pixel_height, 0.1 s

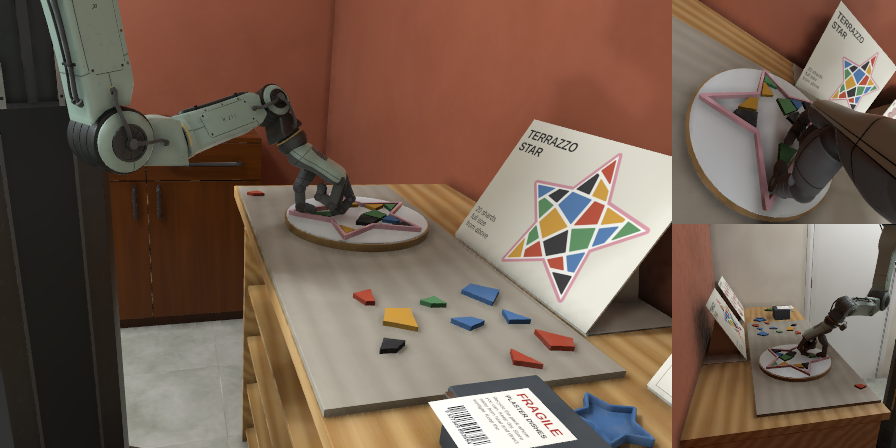R -2 375 1099, 0 100 0, 100 0 -6, 17, tips 23 31 129, 23 80 131, 8 54 76, -14 52 68. Base. Camera 409, 2 34 94, 100 -7 0

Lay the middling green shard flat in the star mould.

R322215033500500500501t500499500i500501500m500499501r500500500 B500500500
